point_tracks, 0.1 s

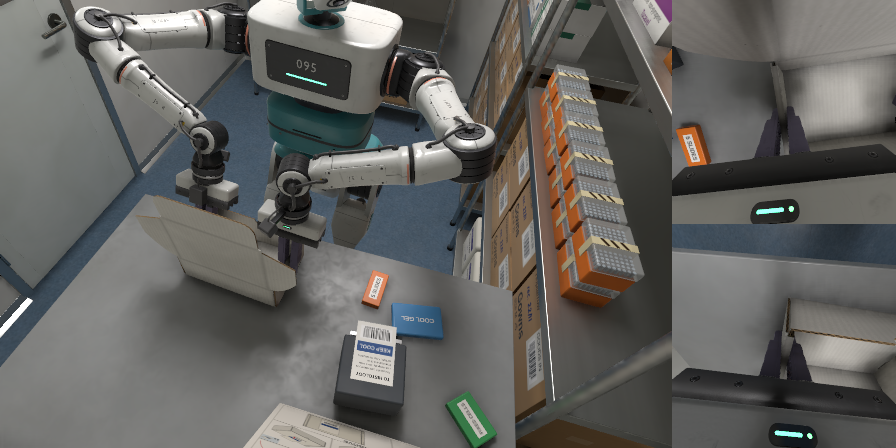R -310 45 934, -19 86 47, 94 30 -17, 9. L -105 101 876, -13 73 67, -94 -31 16, 11. Base. Camera 786, 7 -64 -77
0: (206.1, 196.7, 0.878)
1: (198.9, 240.1, 0.937)
2: (209.6, 243.8, 0.932)
10: (290.4, 229.9, 0.796)
11: (281.3, 266.3, 0.879)
12: (294.2, 270.9, 0.874)
base: (0.000, 0.000, 0.000)

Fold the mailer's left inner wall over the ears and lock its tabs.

0: (205.9, 197.3, 0.879)
1: (200.2, 240.8, 0.938)
2: (207.6, 243.5, 0.935)
10: (290.3, 228.7, 0.792)
11: (282.6, 266.1, 0.875)
12: (293.2, 269.7, 0.871)
